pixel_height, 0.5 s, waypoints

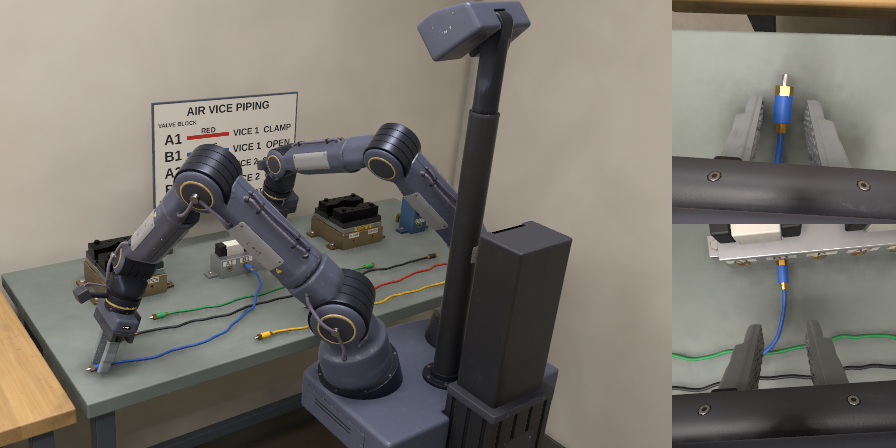R -123 713 1669, -21 93 29, 81 0 59, 32. L -407 846 1266, -29 94 -18, -54 0 84, 32. Base. Camera 861, 3 38 93, 100 -7 0

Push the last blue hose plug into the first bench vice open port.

L100362015500500500468 B500500500
